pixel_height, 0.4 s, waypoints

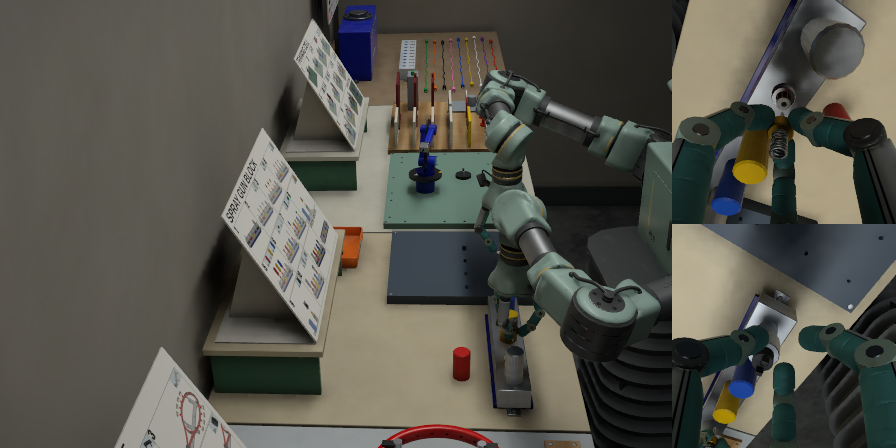R 302 898 1618, 0 100 -1, 99 0 -10, 26, tips 0 -22 147, 18 11 146, -18 10 146. L 280 941 1379, -1 100 0, -58 0 -82, 15, tips 0 12 146, 14 -8 146, -15 -8 146. Base. Camera 1037, -2 46 89, 100 5 0

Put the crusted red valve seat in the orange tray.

R508284130501500500501t500501500i500500500m500500500 L535340137500500500485t500491496i490506494m510506494 B500500500
